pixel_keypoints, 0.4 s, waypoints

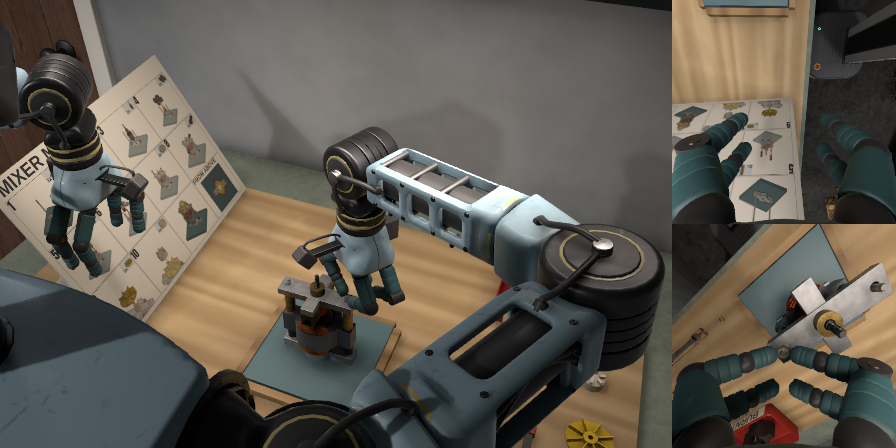R 32 101 878, 1 77 63, -50 -54 67, 10, tips 19 -13 109, 19 13 109, -19 12 109, -19 -12 109. L -306 23 867, 2 77 64, -39 59 -70, 74, tips 18 45 131, 19 -45 131, -19 -45 131, -19 45 131. Base. Camera 780, -1 -77 -64

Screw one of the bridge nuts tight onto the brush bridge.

R524509500527619502518603497t500505500i500495500m500495500r500505500 L246413500246560498293492501t500500500i500500500m500500500 B500500500
